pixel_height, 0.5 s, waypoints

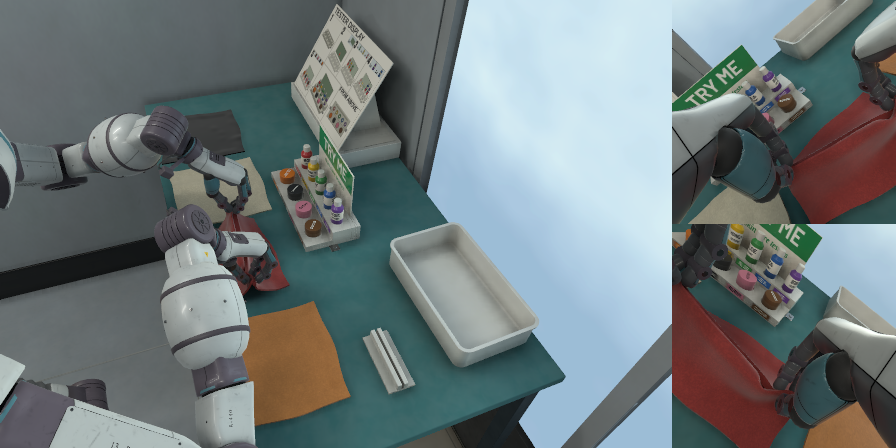R -168 909 738, 1 100 0, 87 -1 49, 5, tips 19 49 152, 31 72 155, 6 78 153. L -232 864 921, 0 100 0, -98 0 -18, 0, tips 23 -55 150, 29 -72 154, 6 -67 154. Base. Camera 968, 3 70 71, 100 -4 0

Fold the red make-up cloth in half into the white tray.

R247265095500500500495t505525490i498482492m500494498 L230198129500500500500t501482492i500516493m501509495 B500500500
